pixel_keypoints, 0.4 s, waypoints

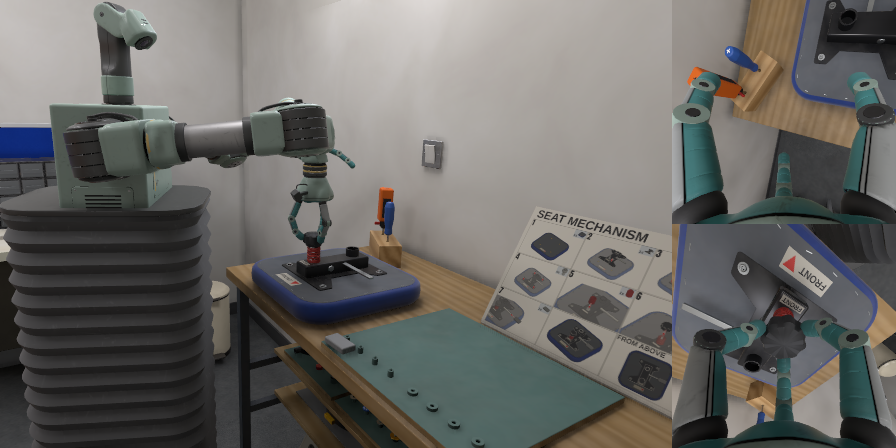R -56 28 1211, -3 97 24, -56 -21 80, 46, tips 0 -32 146, 26 14 146, -27 15 146. L -23 -141 1464, 52 86 -3, -37 20 -91, 142, tips 0 82 147, 71 -41 147, -71 -41 147. Base. Camera 479, 3 -97 -24

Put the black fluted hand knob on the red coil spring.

R478444501474517502479509499t500512496i486493495m515493494 L472380499 B500500500
